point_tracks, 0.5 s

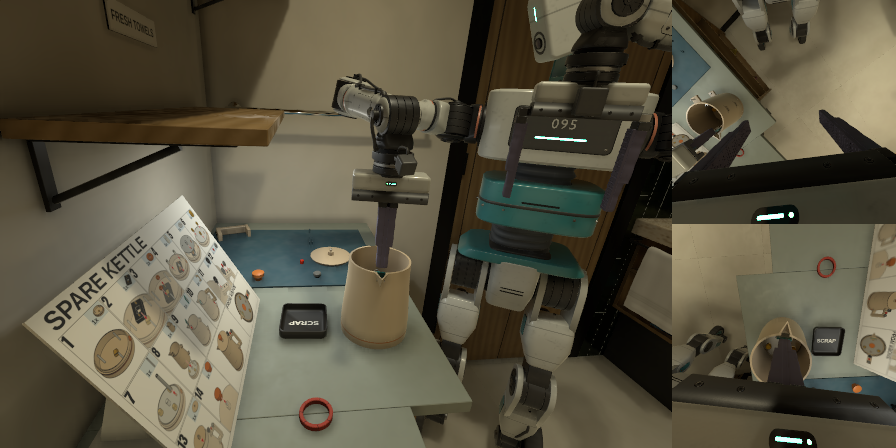R 87 67 612, -4 94 35, -100 -7 6, 0. L 353 -45 520, -5 94 35, 91 18 -36, 128. Base. Camera 1261, 5 -94 -35
0: (387.3, 197.4, 0.571)
1: (386.3, 259.0, 0.612)
2: (375.6, 258.2, 0.613)
10: (577.8, 116.1, 0.478)
11: (611.1, 201.9, 0.493)
12: (503.8, 188.2, 0.547)
base: (0.000, 0.000, 0.000)

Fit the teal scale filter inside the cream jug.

0: (385.3, 209.9, 0.577)
1: (384.4, 269.8, 0.619)
2: (373.9, 268.9, 0.621)
10: (577.7, 116.1, 0.478)
11: (611.0, 201.9, 0.493)
12: (503.8, 188.2, 0.547)
